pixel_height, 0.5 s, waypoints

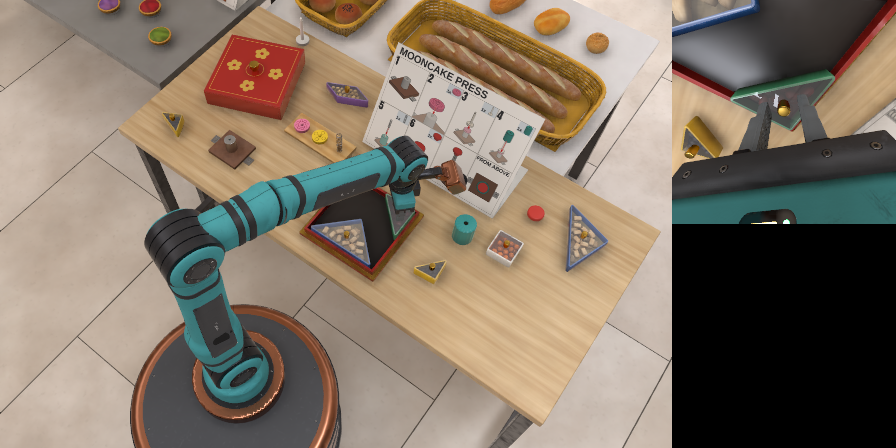R 134 1477 880, 0 100 0, -15 0 99, 33. Base. Camera 1536, -1 87 49, 100 2 0

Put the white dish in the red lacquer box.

R399205076500500500501 B500500500
